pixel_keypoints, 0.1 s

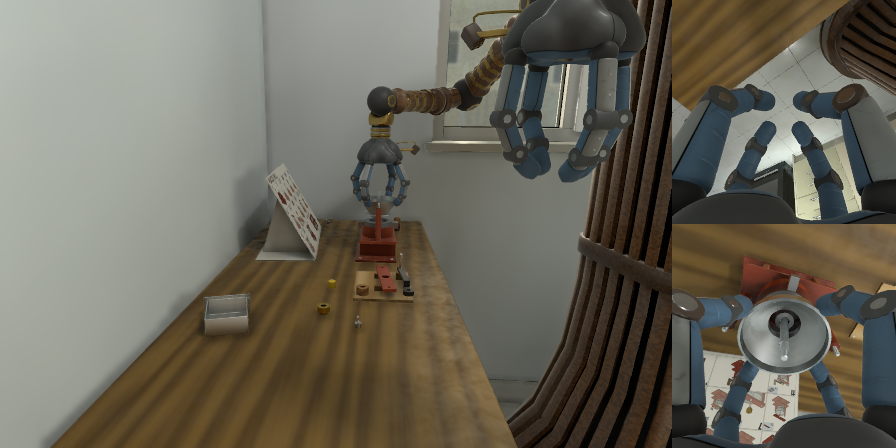R 129 -78 1336, 0 97 24, -57 20 -80, 100, tips 0 -59 178, 60 0 178, 0 60 179, -60 0 178. L 246 -69 498, 0 97 24, -9 -24 97, 36, tips 0 28 179, 27 0 179, 0 -27 179, -27 0 179. Base. Camera 420, 0 -97 -24

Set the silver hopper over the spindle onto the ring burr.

R543405502550461497532469506t500511497i483500496m500483496r517500496 L730238500704404496730412505t500499500i500500501m500500501r500500501 B500500500
